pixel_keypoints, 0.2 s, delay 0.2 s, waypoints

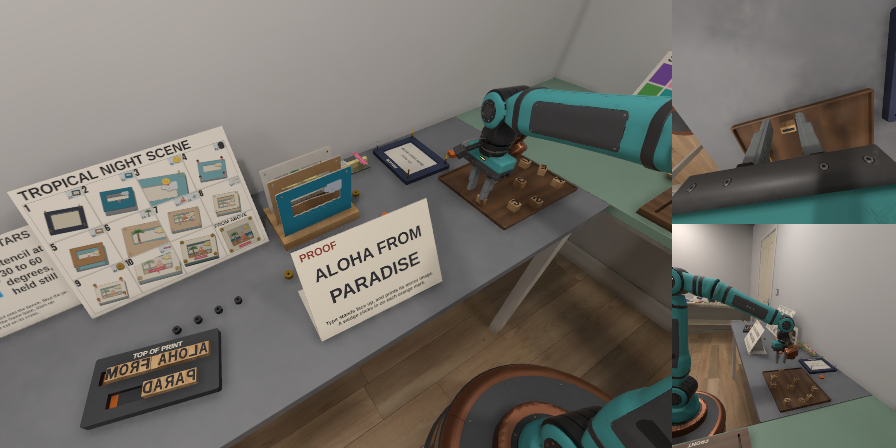R 372 -89 837, 4 70 72, -43 -64 64, 33. Base. Camera 632, -6 -68 -73

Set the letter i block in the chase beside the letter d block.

R659393521654459518637440522 B500500500
